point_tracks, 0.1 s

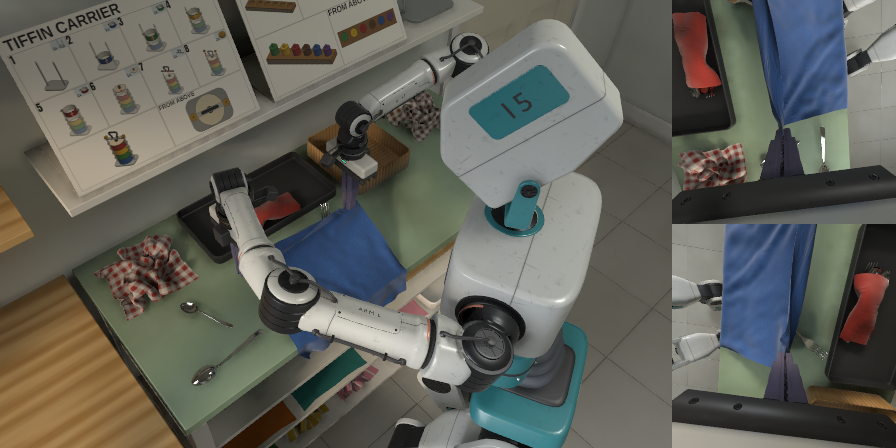R 33 -53 1450, -1 67 75, -66 -57 50, 2. L -207 99 1309, -2 67 75, 65 57 -50, 2. Base. Camera 1942, 0 -67 -74
0: (350.1, 165.6, 1.361)
1: (351.4, 204.0, 1.445)
2: (345.5, 199.1, 1.455)
10: (236.4, 232.4, 1.220)
11: (245.1, 270.6, 1.304)
12: (239.5, 264.6, 1.315)
base: (0.000, 0.000, 0.000)

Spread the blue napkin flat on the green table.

0: (347.6, 165.9, 1.368)
1: (348.5, 203.2, 1.454)
2: (343.1, 198.7, 1.464)
10: (234.5, 232.2, 1.228)
11: (242.8, 269.8, 1.312)
12: (236.9, 263.5, 1.324)
